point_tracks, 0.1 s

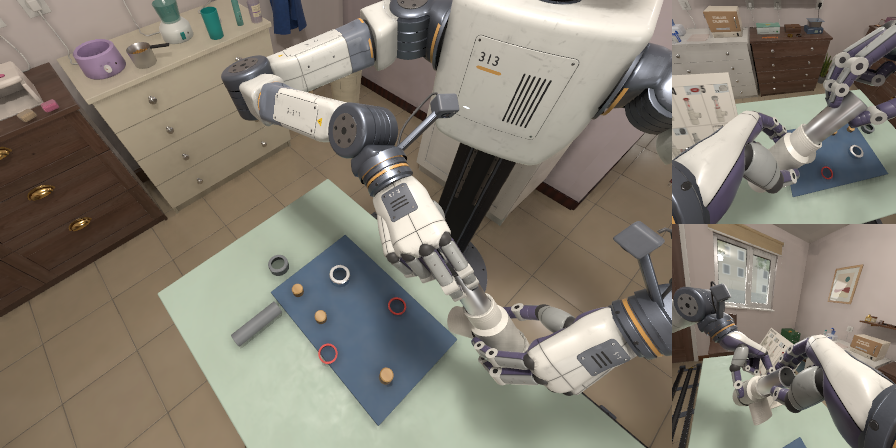R 152 64 400, 58 74 35, -8 47 -88, 23, tips 16 26 124, 24 63 125, 6 65 125, -10 43 56, -22 42 51. L 220 146 441, -31 7 95, 66 -70 27, 45, tips 15 -17 124, 24 -76 126, 6 -77 125, -10 -42 56, -22 -41 51. Base. Camera 1529, -4 -56 -83
0: (409.6, 200.6, 0.359)
1: (453.6, 264.2, 0.419)
2: (462.3, 285.4, 0.382)
3: (0.016, 0.026, 0.124)
4: (0.024, 0.063, 0.125)
5: (0.006, 0.065, 0.125)
6: (-0.010, 0.043, 0.056)
7: (-0.022, 0.042, 0.051)
10: (588.8, 358.8, 0.327)
11: (508.3, 311.7, 0.449)
12: (483.2, 348.9, 0.432)
13: (0.015, -0.017, 0.124)
14: (0.024, -0.076, 0.126)
15: (0.006, -0.077, 0.125)
16: (-0.010, -0.042, 0.056)
17: (-0.022, -0.041, 0.051)
base: (0.000, 0.000, 0.000)

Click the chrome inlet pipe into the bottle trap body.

0: (414.7, 208.3, 0.363)
1: (458.9, 273.4, 0.417)
2: (464.8, 287.6, 0.392)
3: (0.021, 0.064, 0.108)
4: (0.020, 0.044, 0.118)
5: (0.005, 0.046, 0.116)
6: (-0.011, 0.043, 0.056)
7: (-0.021, 0.041, 0.051)
10: (589.0, 357.9, 0.326)
11: (505.3, 315.0, 0.446)
12: (486.0, 343.7, 0.433)
13: (0.020, -0.057, 0.110)
14: (0.022, -0.056, 0.121)
15: (0.005, -0.056, 0.118)
16: (-0.010, -0.043, 0.056)
17: (-0.021, -0.041, 0.051)
